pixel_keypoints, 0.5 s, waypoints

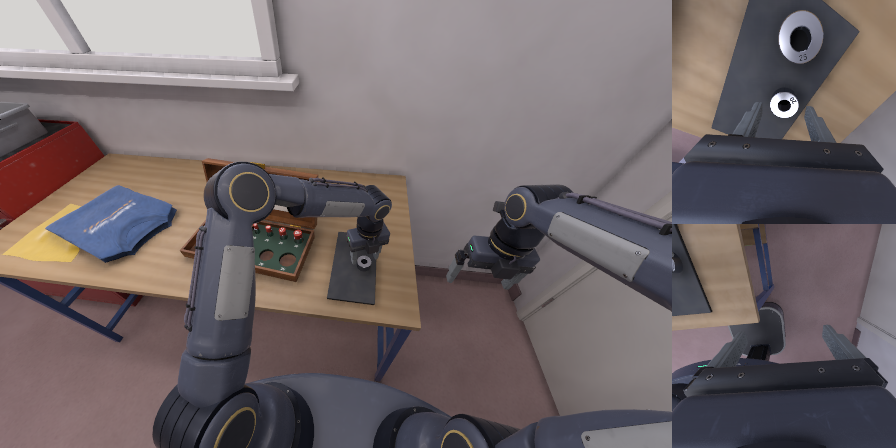R 320 125 551, 0 68 73, 99 10 -10, 110. L 89 102 755, 0 68 73, 96 -20 19, 61. Base. Head 8 47. Camera 1480, 0 -68 -73

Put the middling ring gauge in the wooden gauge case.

R667532500611576500671587500 L531517526 B500500500
